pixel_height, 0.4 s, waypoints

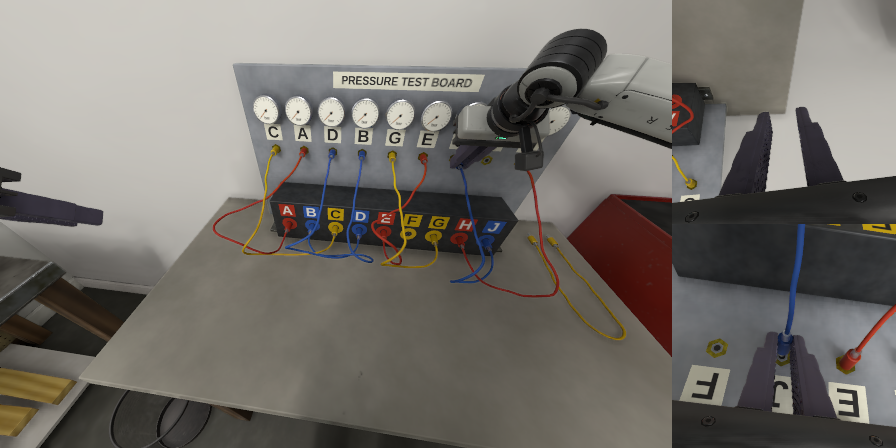R 289 241 483, 10 77 64, -99 0 15, 14. L -394 222 262, -4 77 64, -100 0 -6, 26. Base. Head -4 42. Camera 486, 0 67 74, 100 0 0

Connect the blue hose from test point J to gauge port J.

R457156246500500500486 L078216264500498500500 B500500500 E500500
